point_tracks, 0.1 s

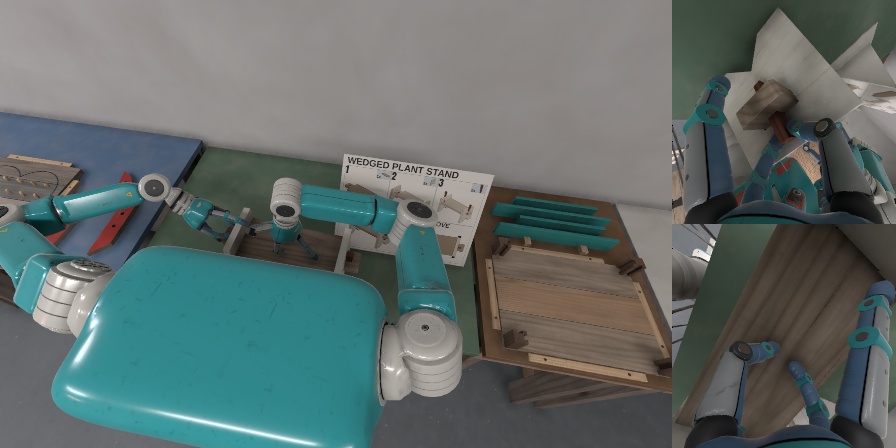R -143 55 863, -17 53 83, 41 -73 54, 19, tips 0 -16 123, 95 0 110, 0 16 122, -96 0 109. L -294 21 867, 72 52 46, 21 -79 58, 5, tips 0 13 122, 76 0 121, 0 -5 122, -76 0 121. Base. Camera 878, 2 -57 -82
0: (284.9, 219.9, 0.763)
1: (279.9, 248.3, 0.853)
2: (286.8, 237.7, 0.874)
3: (0.000, -0.016, 0.123)
4: (0.095, 0.000, 0.110)
5: (0.000, 0.016, 0.122)
6: (-0.096, 0.000, 0.109)
10: (189.6, 206.9, 0.812)
11: (231.5, 226.8, 0.874)
12: (227.9, 234.0, 0.860)
13: (0.000, 0.013, 0.122)
14: (0.076, 0.000, 0.121)
15: (0.000, -0.005, 0.122)
16: (-0.076, 0.000, 0.121)
base: (0.000, 0.000, 0.000)

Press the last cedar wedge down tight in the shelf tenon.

0: (285.7, 223.6, 0.778)
1: (277.5, 256.9, 0.856)
2: (290.7, 236.8, 0.897)
3: (0.000, -0.026, 0.127)
4: (0.097, 0.000, 0.108)
5: (0.000, 0.042, 0.129)
10: (190.7, 208.3, 0.818)
11: (231.8, 228.8, 0.879)
12: (229.0, 234.5, 0.867)
13: (0.000, -0.010, 0.106)
14: (0.075, 0.000, 0.122)
15: (0.000, 0.025, 0.096)
